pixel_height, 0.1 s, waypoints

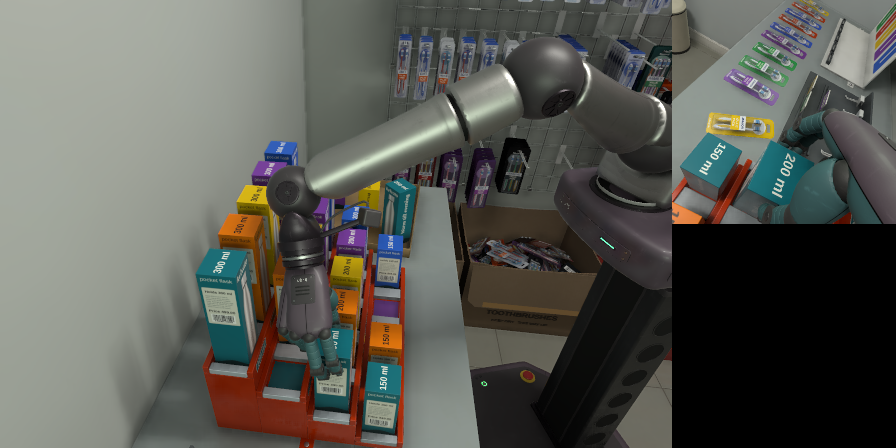R 1 538 429, 26 97 5, -9 8 -99, 52, tips 15 12 124, 24 79 126, 6 79 125, -10 43 56, -22 42 51. Base. Camera 721, 1 59 81, 100 -1 0

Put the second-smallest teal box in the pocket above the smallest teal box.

R333339203500500501518t500489500i500512500m500512500r500499502l500500500 B500500500
